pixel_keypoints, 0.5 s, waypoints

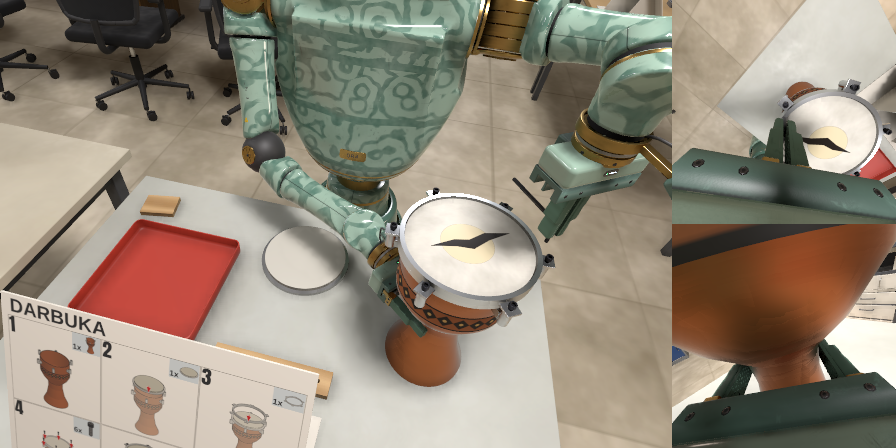R 173 152 702, 59 68 -45, -80 41 -44, 82. L 279 2 535, -5 69 72, -94 20 -26, 4. Base. Camera 732, 5 -69 -72

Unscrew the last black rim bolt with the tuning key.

R555557500619613497582654503 L747369537696477545710487518 B500500500
